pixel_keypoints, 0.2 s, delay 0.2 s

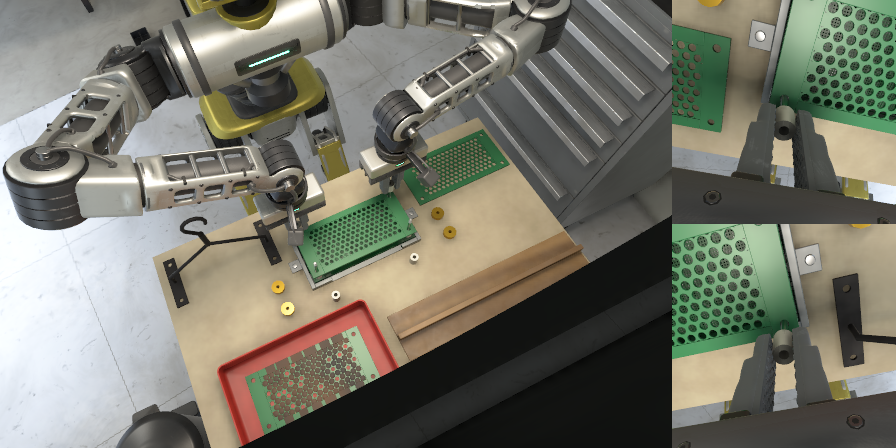R -73 3 858, 5 43 90, -91 40 -14, 15. L 105 -77 885, 5 43 90, -90 40 -14, 15. Base. Camera 850, -5 -43 -90

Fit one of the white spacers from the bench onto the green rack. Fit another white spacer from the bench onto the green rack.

R451457502465499500455505503 L556389502547444503556438501 B500500500
